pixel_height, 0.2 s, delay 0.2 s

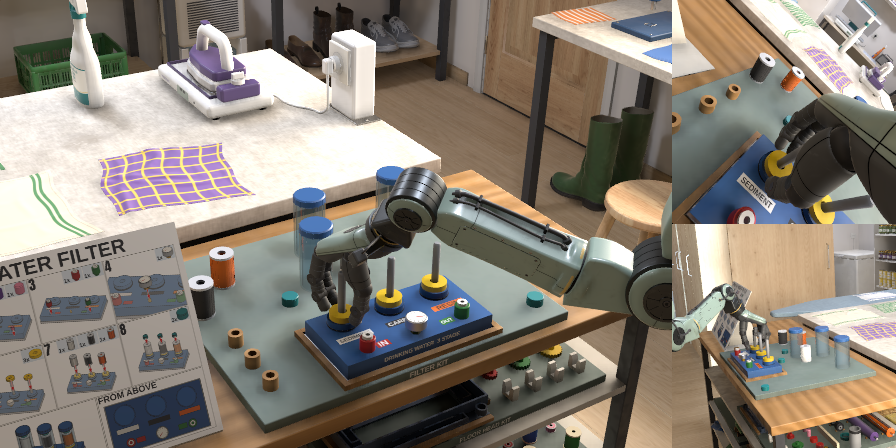R 14 842 1228, 0 100 1, -67 -1 74, 40, tips 20 27 149, 31 86 150, 8 87 149, -13 52 68. Base. Camera 927, 0 49 87, 100 0 0

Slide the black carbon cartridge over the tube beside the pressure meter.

R341301093500500500507t500496500i500503500m500502500r500497510
